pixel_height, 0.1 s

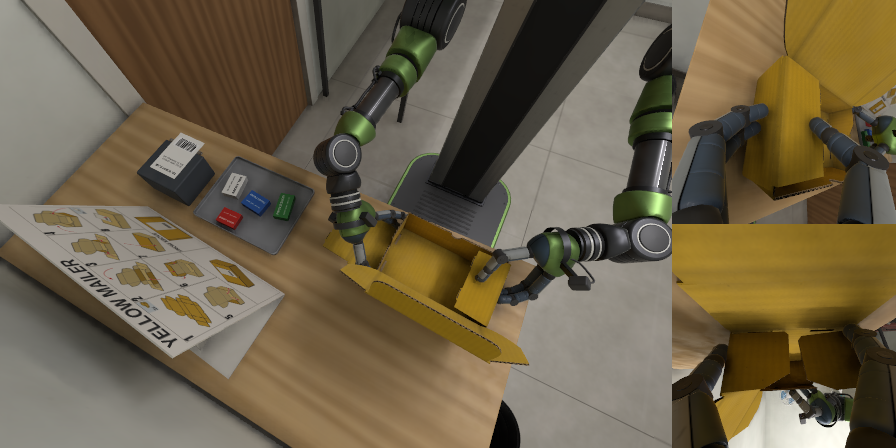R 82 645 221, 60 73 -32, 45 2 89, 126, tips 0 -70 144, 12 71 147, -12 89 139. L 276 606 133, -73 57 -39, -69 -60 42, 49, tips 0 37 145, 12 -25 146, -12 -33 147. Base. Camera 670, -4 91 41, 100 5 0

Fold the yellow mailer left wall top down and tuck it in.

R387251019497500503492t500502501i500499501m500493504 L492286062498500496498t500499500i500500500m500502500 B500500500
